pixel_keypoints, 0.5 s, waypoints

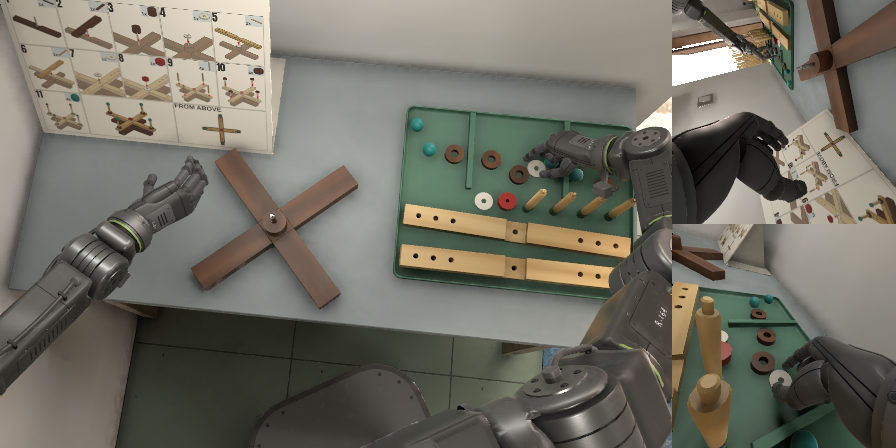R 365 -94 1172, -27 44 86, -62 -76 19, 9, tips 14 35 102, 13 75 107, 6 38 54, -8 35 49, -18 34 44. L -247 -71 1004, -14 -70 70, -99 15 -5, 49, tips 13 -8 104, 18 -70 106, 3 -70 105, -10 -71 102, -23 -73 91. Base. Camera 1130, 0 -25 -97

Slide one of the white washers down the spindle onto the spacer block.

R742361500709428499696407500t499500500i500502500m500500500r500500500l500500500 L335512500317432500359424500t500500500i500500500m500500500r500500500 B500500500
